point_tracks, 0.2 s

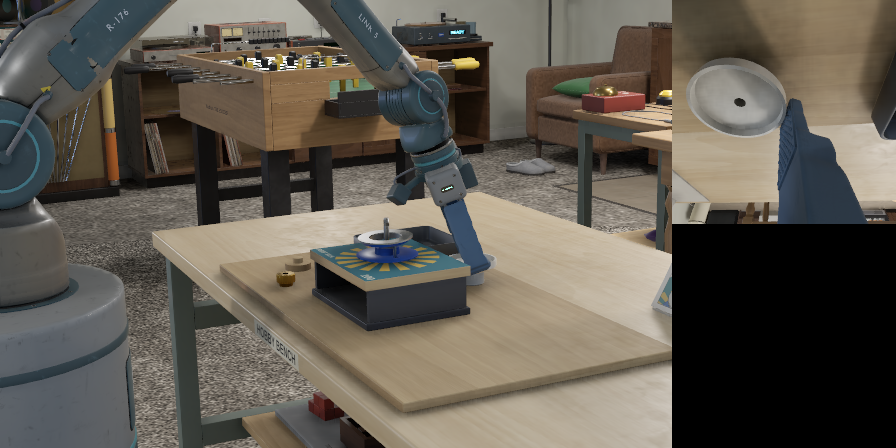R 198 43 1648, 36 89 29, -3 -30 95, 90. Camera 460, -4 -97 -22
0: (442.4, 179.2, 1.613)
1: (475.1, 265.0, 1.595)
2: (464.6, 240.8, 1.700)

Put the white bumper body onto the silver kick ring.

0: (442.2, 179.5, 1.613)
1: (472.8, 260.7, 1.614)
2: (466.1, 245.3, 1.681)
